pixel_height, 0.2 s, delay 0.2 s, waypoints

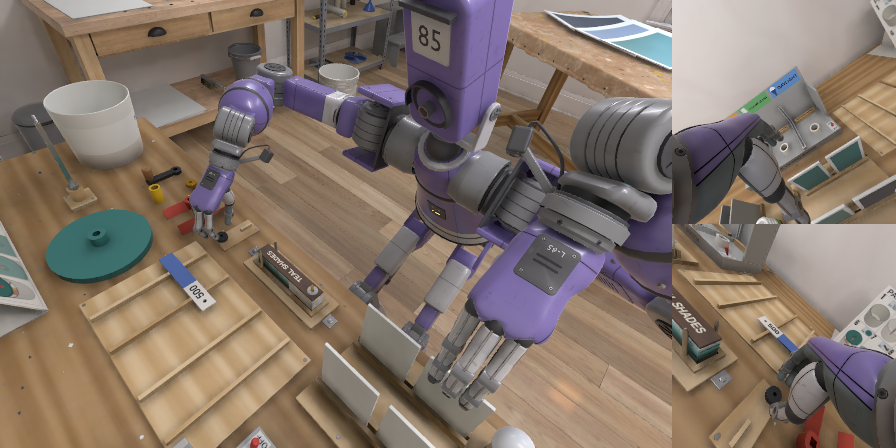R -220 592 566, 0 100 0, -49 0 -87, 34, tips 15 22 125, 23 71 126, 6 71 125, -10 40 66. L 163 333 179, 0 100 0, 69 0 72, 96, tips 15 12 123, 21 -106 124, 4 -106 125, -13 -107 122. Base. Camera 632, 5 71 71, 100 -7 0

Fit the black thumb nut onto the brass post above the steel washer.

R220231029500500500499t500500500i500500500m500500500r500500501 L471336299 B500500500
